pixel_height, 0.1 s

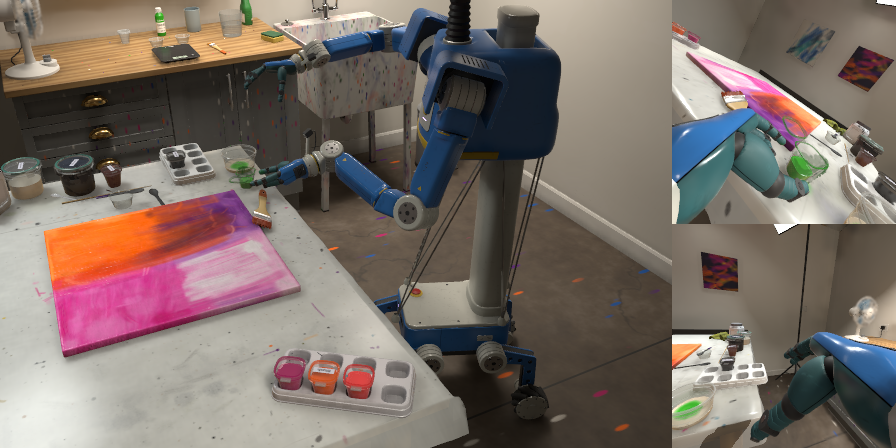R -245 743 2076, -39 68 -62, -92 -34 20, 96, tips 15 -12 123, 21 106 124, 4 106 125. L -235 872 1720, -94 27 20, 22 3 98, 42, tips 15 -8 124, 15 -85 126, 6 -44 74. Base. Camera 907, -1 51 86, 100 2 0

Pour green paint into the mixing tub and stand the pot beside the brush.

R263091163t499499500i500500500m500500500 L266174046500499495502t500501500i500500500m500500500 B500500500
